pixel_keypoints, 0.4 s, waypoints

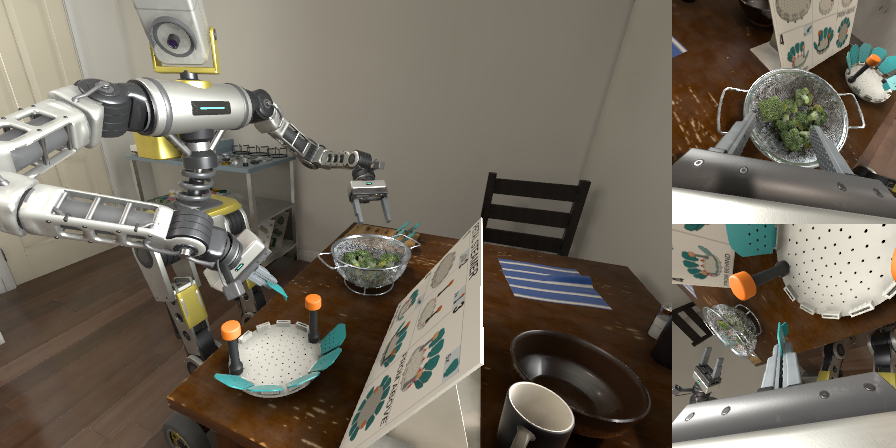R -139 118 642, 43 50 75, -69 72 -9, 1. L 112 -14 908, 17 90 -41, -96 6 -26, 76. Base. Camera 484, 1 -93 -37

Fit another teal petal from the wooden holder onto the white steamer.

R331589446389629415384636422 L534447582546499593561488631 B500500500
